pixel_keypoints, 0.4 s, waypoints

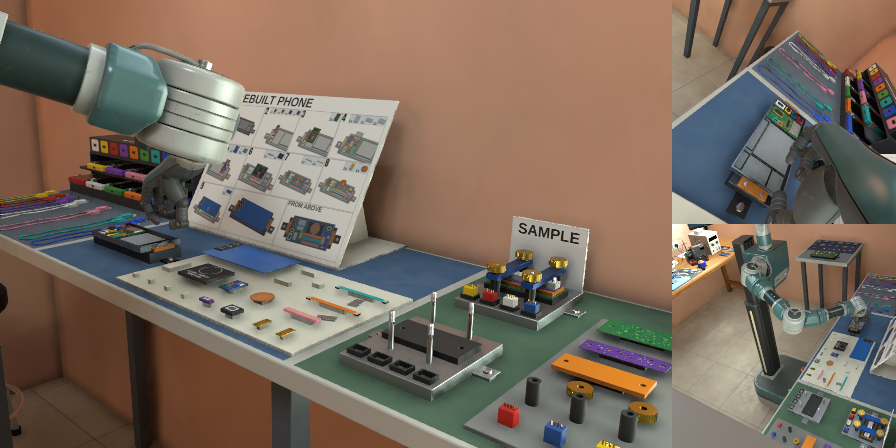R -291 8 1107, -1 97 25, -76 -17 63, 19, tips 16 23 107, 17 71 108, 6 44 74, -10 39 64, -22 40 57. Base. Camera 332, 1 -97 -25

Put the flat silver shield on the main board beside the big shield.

R380418395391535399376529396t500500499i500500499m500500500r500501502l501499502 B500500500
